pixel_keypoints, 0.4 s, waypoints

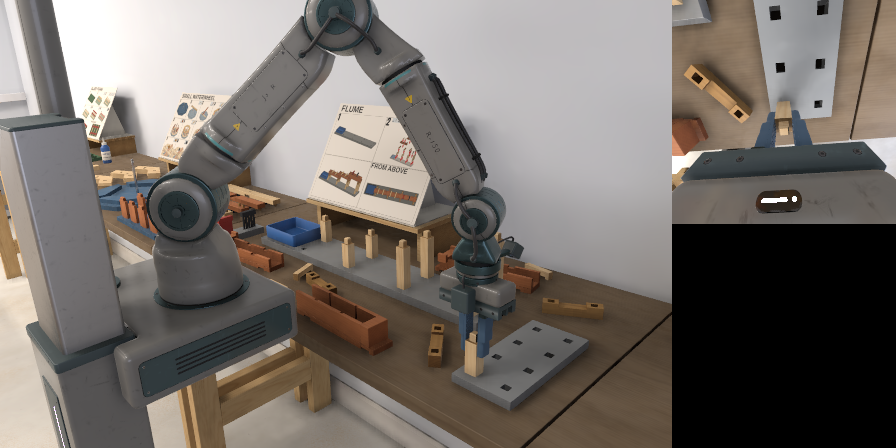R 225 197 894, 5 95 31, 65 20 -73, 21. Base. Camera 548, -5 -95 -32

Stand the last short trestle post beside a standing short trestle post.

R639562494630659490645669499 B500500500
